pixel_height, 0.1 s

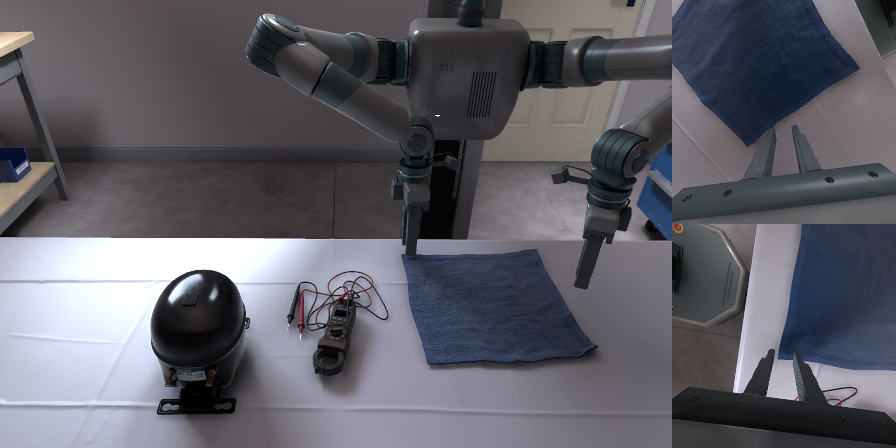R 165 692 935, 0 99 -10, 5 -10 -99, 34. L 479 641 761, 0 100 -6, 45 5 89, 30. Camera 733, 0 56 83, 100 0 0

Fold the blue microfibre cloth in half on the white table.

R408244041 L563252092499477502503
